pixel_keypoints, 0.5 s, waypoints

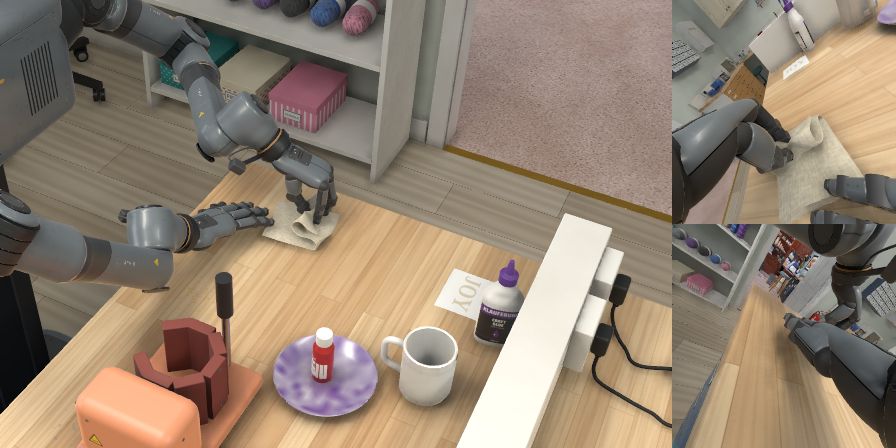R -208 49 1658, 13 59 79, 68 -63 37, 28, tips 57 103 74, 33 143 97, 6 153 102, -22 142 99. L -40 -18 1677, 9 77 63, -98 -6 21, 0, tips 15 -37 123, 24 -52 125, 6 -52 125, -13 -48 121. Camera 1982, 5 -75 -66

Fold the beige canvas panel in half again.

R367504459375579461395556459t500500500i500500500m500499500r500501499 L470406502472485502482486502t505473488i499518492m500509495r500500500
